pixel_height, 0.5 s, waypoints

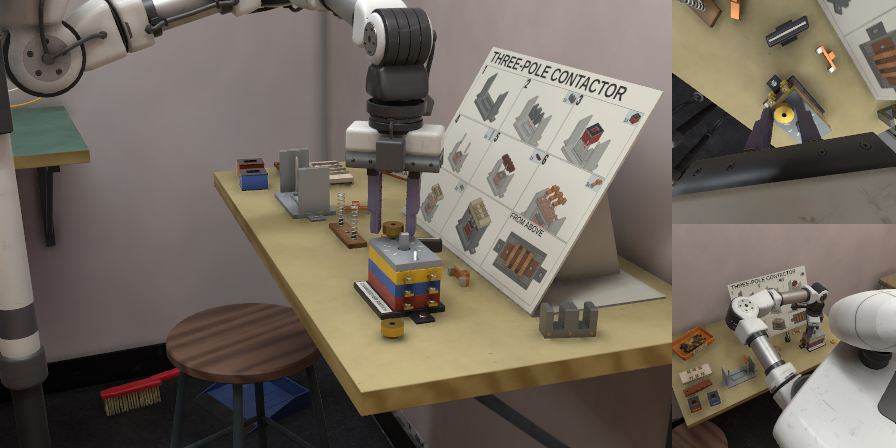R 70 339 994, 0 100 0, 98 0 -22, 32. Base. Camera 424, 0 32 95, 100 0 0

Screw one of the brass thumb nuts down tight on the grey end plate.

R392223084500486500482 B500500500
